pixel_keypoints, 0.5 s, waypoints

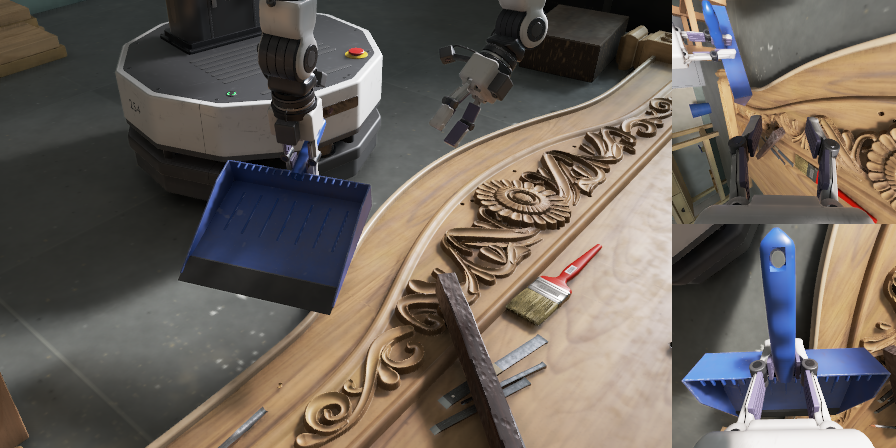R -54 -86 1088, 6 70 71, 95 18 -26, 20. L 190 -161 1143, -58 81 3, 50 33 81, 56. Camera 777, -1 -81 -58

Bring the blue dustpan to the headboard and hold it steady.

R510348489502445476514442489 L620333522572410483570363486
